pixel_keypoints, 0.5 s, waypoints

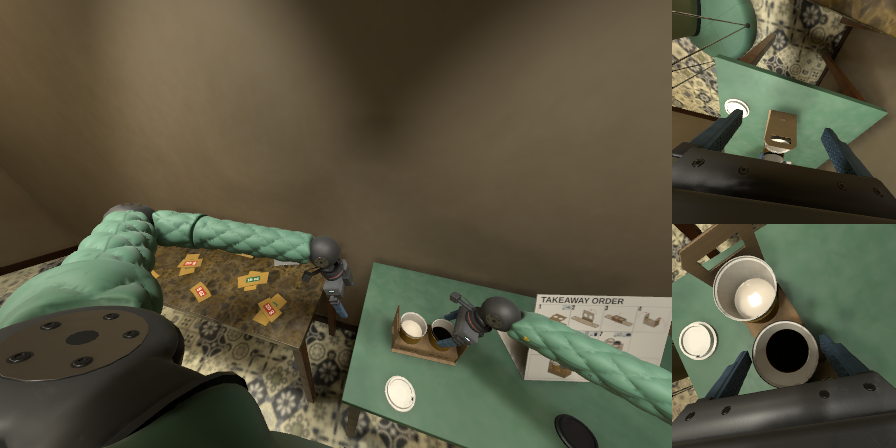R 369 359 757, -34 57 75, 54 -53 65, 95. L 35 238 727, 33 78 54, 21 -61 76, 110. Base. Camera 875, 0 -78 -63

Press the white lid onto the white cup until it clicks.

R641637407605676413613629422 L497571500 B500500500
